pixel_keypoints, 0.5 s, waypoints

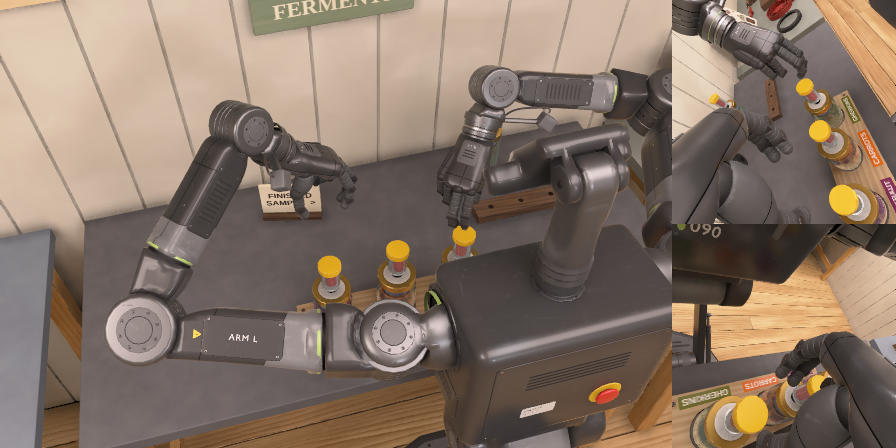R 238 -26 1156, 7 67 74, -50 66 -55, 53, tips 15 13 124, 24 81 125, 6 81 125, -10 41 66, -22 40 59. L -20 -30 1057, 6 67 74, -92 33 -23, 52, tips 15 -13 124, 24 -80 125, 6 -81 125, -10 -40 66, -22 -39 59. Base. Camera 1134, -5 -66 -75

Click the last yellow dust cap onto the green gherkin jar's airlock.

R641362457654433450613451471t501500500i500501500m500500500r500500500l501500500 L481390500469481500506461499t500500500i500500500m500499500r500500500l500500500 B499499500
